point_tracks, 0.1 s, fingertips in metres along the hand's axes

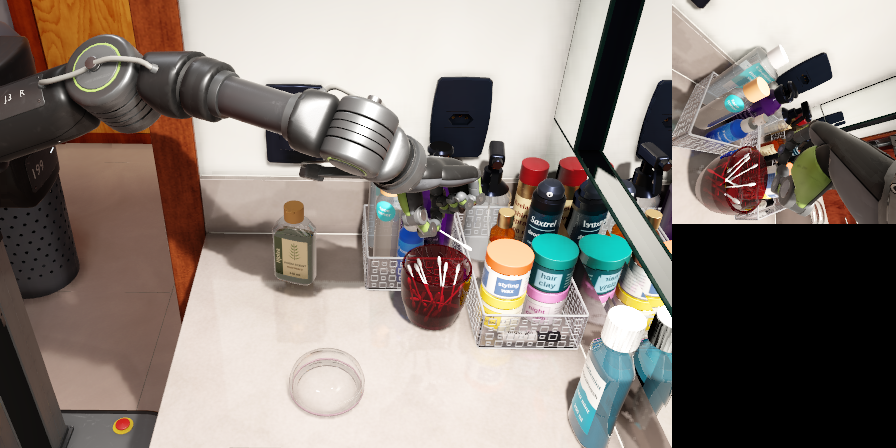R 135 1 836, 32 82 46, 59 -56 58, 0, tips 19 35 98, 24 50 99, 6 50 71, -12 46 64, -26 44 58. Camera 630, 1 -82 -58
0: (417.2, 139.5, 0.780)
1: (438.7, 228.6, 0.830)
2: (446.7, 219.6, 0.842)
3 thumb: (0.019, 0.035, 0.098)
4 index: (0.024, 0.050, 0.099)
5 middle: (0.006, 0.050, 0.071)
6 ring: (-0.012, 0.046, 0.064)
7 little: (-0.026, 0.044, 0.058)

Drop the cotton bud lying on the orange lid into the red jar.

0: (422.3, 146.2, 0.782)
1: (430.9, 235.1, 0.838)
2: (439.5, 226.8, 0.849)
3 thumb: (0.018, 0.036, 0.097)
6 ring: (-0.012, 0.046, 0.063)
